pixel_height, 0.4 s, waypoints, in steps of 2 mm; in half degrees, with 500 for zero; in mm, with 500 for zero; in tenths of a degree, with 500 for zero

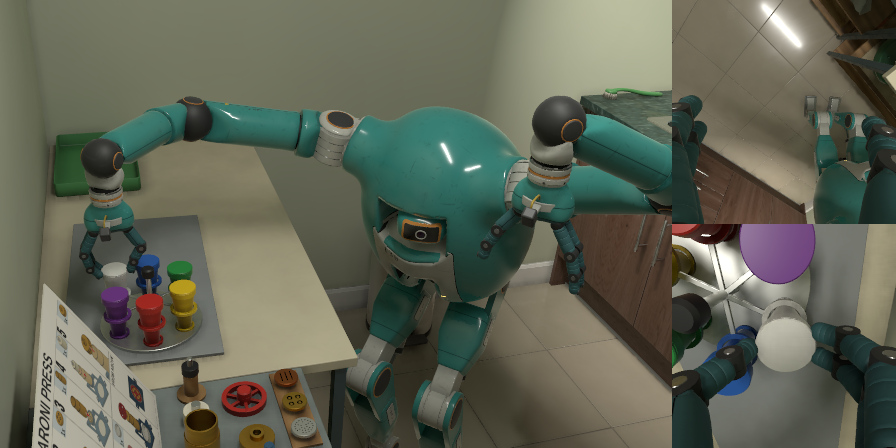R -395 809 1243, 0 100 1, -97 0 -22, 42, tips 0 -30 145, 12 29 146, -12 30 146. L 326 600 974, 0 100 0, -84 0 54, 126, tips 0 75 145, 12 -74 147, -12 -74 147. Base. Camera 1692, 2 49 87, 100 -5 0

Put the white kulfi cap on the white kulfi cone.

R114268439500500500484t500515496i500488497m500487497 L529265546 B500500500
